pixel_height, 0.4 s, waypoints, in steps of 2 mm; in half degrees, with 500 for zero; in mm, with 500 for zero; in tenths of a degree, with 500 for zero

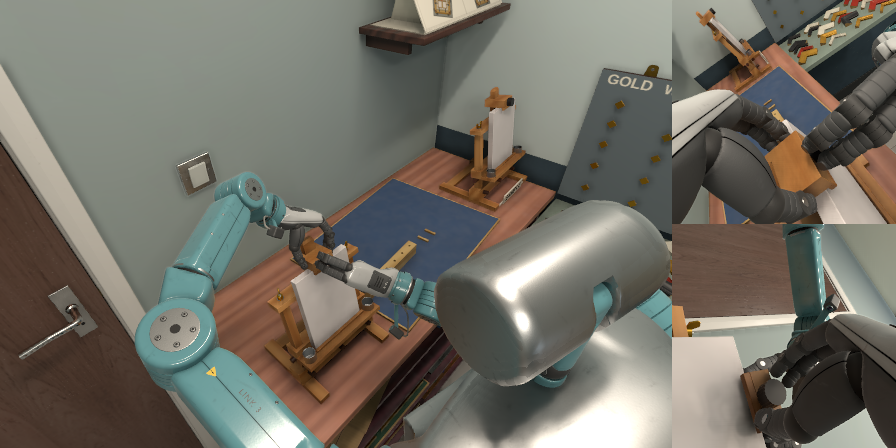R -46 577 570, -71 18 68, -54 -76 -36, 33, tips 15 22 124, 24 71 125, 6 71 126. L -76 580 598, 15 98 -15, -71 0 -70, 48, tips 15 -15 124, 24 -78 125, 6 -78 126. Base. Camera 1696, -4 64 77, 100 6 0

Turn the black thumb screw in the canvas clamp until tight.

R328263560537490465501t500500500i500500500m500500500 L314254558500500500485t502465490i499518496m500517496 B500500500
